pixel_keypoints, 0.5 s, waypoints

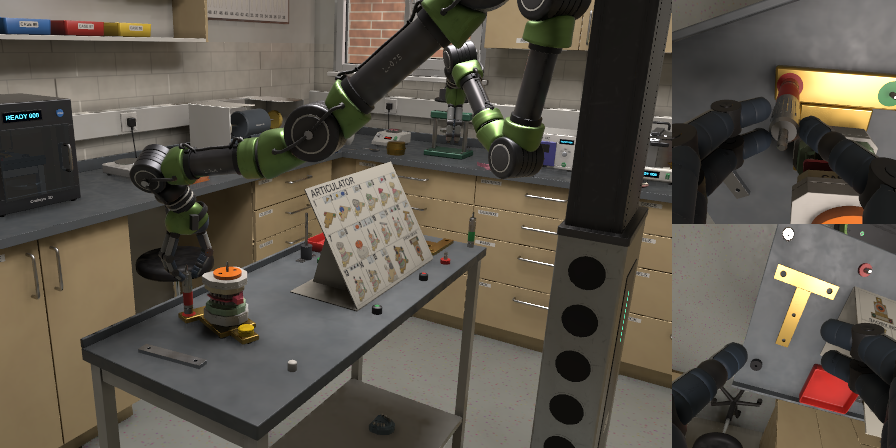R 340 -258 1758, -2 96 29, -15 29 -95, 48, tips 0 -33 145, 12 32 147, -12 32 146. L -317 101 1279, -7 97 25, 81 -9 59, 17, tips 0 18 146, 12 -17 147, -12 -15 147. Base. Camera 590, 2 -96 -29

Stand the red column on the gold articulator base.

R618304500614364502615369498t500500500i500500500m500500500 L349486502352564507350572492t500500500i500499500m500499500 B500501500
